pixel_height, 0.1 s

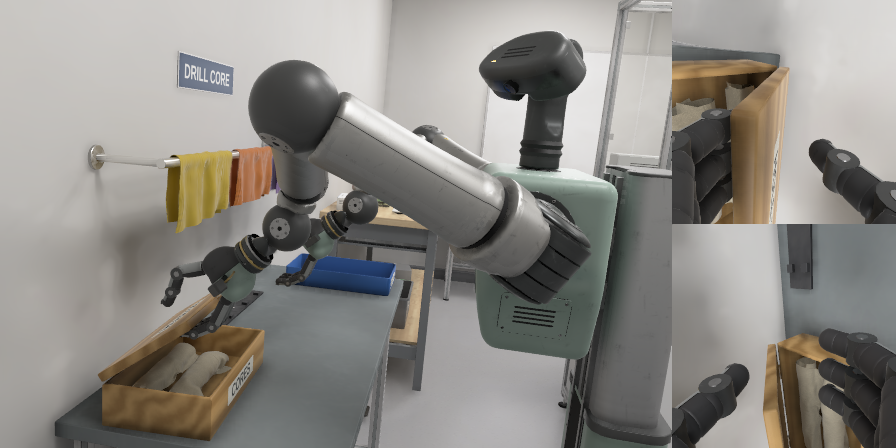R -110 328 1285, -75 64 15, 63 77 -12, 50, tips 0 -35 145, 23 33 147, 0 33 147, -23 33 147. L -233 330 938, -72 69 10, -68 -73 9, 36, tips 0 27 145, 23 -26 147, 0 -26 147, -23 -27 147. Base. Camera 534, 1 17 98, 100 -7 0

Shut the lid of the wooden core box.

R275264206500500500499t500500499m500501500r500500500 L188320189500500500499t500500500i500500500m500500500r500500500 B500500500
